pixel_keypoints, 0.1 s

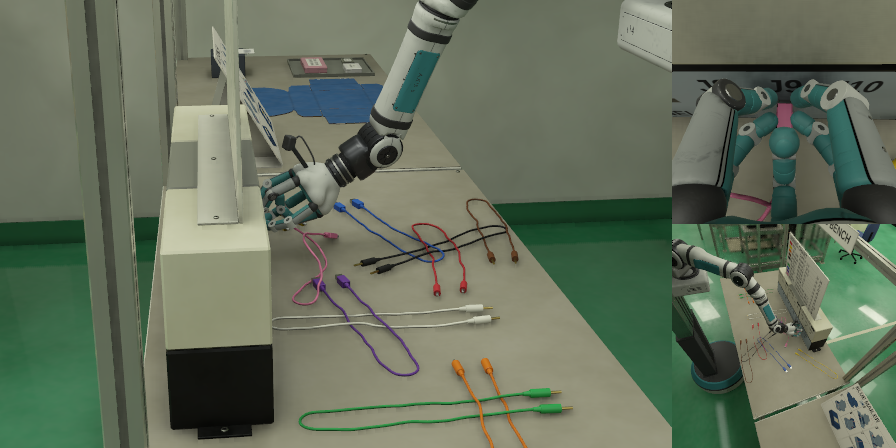R -129 -7 1870, -83 55 6, 35 44 83, 23, tips 0 -24 147, 23 -8 147, 10 10 144, 13 -17 93, -12 -5 143. Base. Camera 716, 0 -94 -35

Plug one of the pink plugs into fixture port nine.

R482442501424487503430498497t500499500i500500500m490489492r500500500l513506492 B500500500
